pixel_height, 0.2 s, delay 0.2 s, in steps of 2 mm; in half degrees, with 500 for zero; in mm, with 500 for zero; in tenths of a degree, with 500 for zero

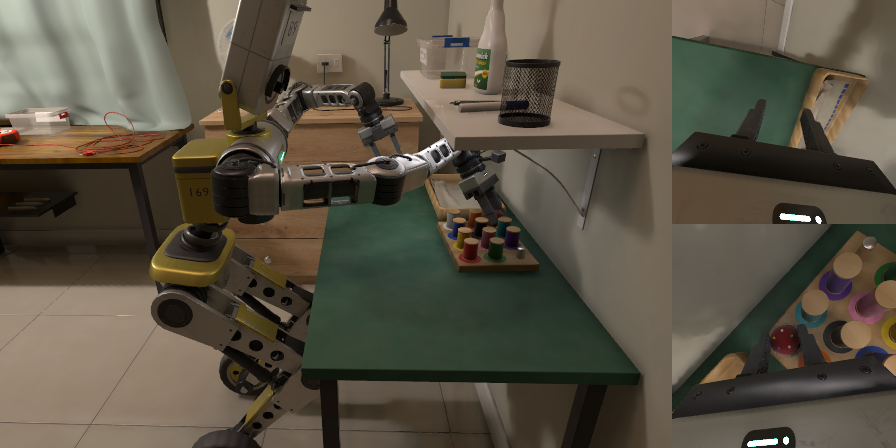R 387 446 991, 45 82 -35, -61 0 -79, 38. L 158 382 1306, 42 91 -3, 90 -42 -6, 49. Base. Camera 1212, -1 42 91, 100 3 0

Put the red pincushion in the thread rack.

R496216382500500500496 B500500500
